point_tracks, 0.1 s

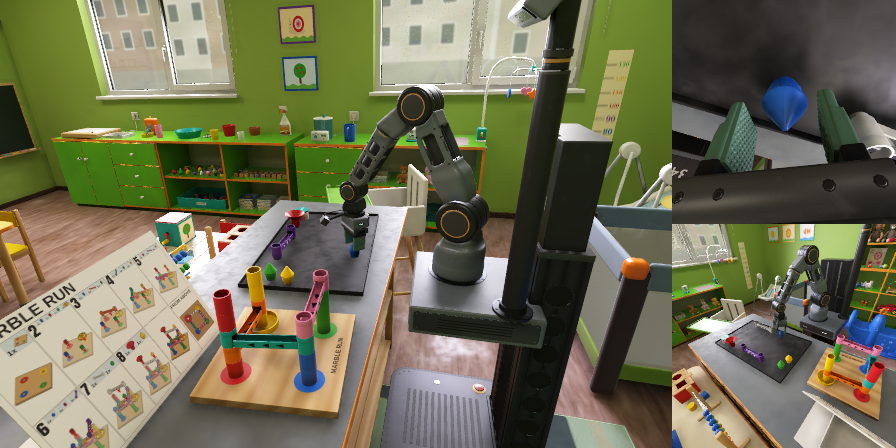R 63 63 1284, 3 92 39, -40 -35 85, 54. Base. Camera 624, -4 -92 -40
0: (353.3, 208.4, 1.236)
1: (358.8, 246.2, 1.252)
2: (348.9, 237.6, 1.315)
base: (0.000, 0.000, 0.000)

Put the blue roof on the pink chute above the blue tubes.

0: (353.4, 213.0, 1.243)
1: (358.8, 250.5, 1.259)
2: (349.0, 241.7, 1.322)
